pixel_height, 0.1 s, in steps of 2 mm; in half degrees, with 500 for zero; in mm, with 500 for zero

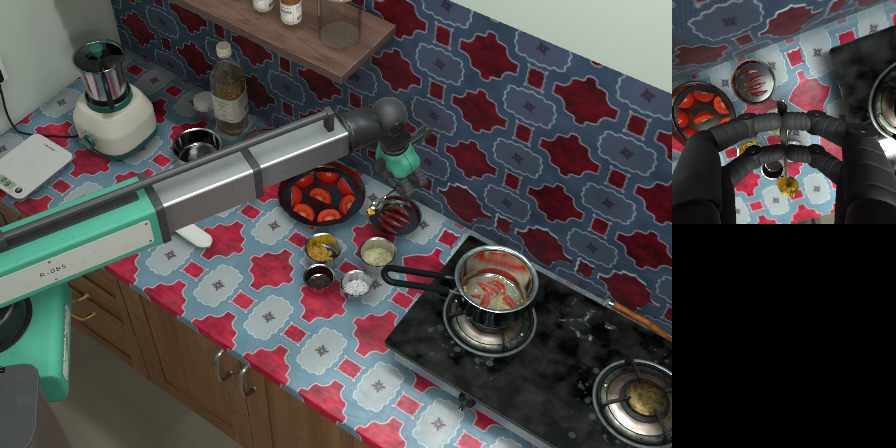R 145 1421 1266, 18 97 15, 60 1 -80, 0, tips 18 -8 129, 18 6 129, -18 9 130, -18 -8 131. Camera 2481, 0 78 63, 100 0 0

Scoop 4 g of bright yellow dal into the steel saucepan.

R426191529498508501501t500500500i500499500m500496498r500505497
